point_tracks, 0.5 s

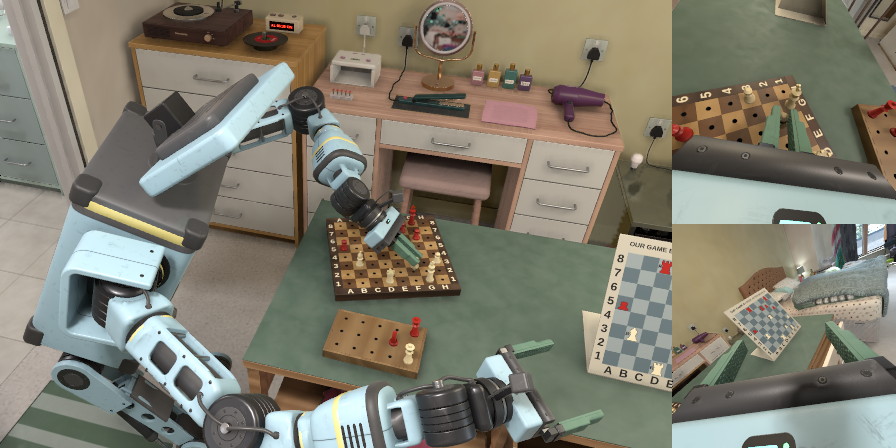R 341 231 835, 93 -13 34, 33 68 -65, 110. L 184 79 1322, 73 68 7, -42 53 -73, 12. Base. Camera 1848, 2 -80 -60
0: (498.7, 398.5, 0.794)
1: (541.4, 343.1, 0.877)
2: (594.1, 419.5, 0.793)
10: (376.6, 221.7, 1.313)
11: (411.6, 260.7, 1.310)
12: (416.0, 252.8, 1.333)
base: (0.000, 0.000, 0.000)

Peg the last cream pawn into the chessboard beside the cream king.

0: (498.6, 398.5, 0.794)
1: (541.3, 343.2, 0.877)
2: (594.1, 419.5, 0.793)
10: (376.6, 222.5, 1.313)
11: (411.9, 260.3, 1.316)
12: (414.6, 255.3, 1.331)
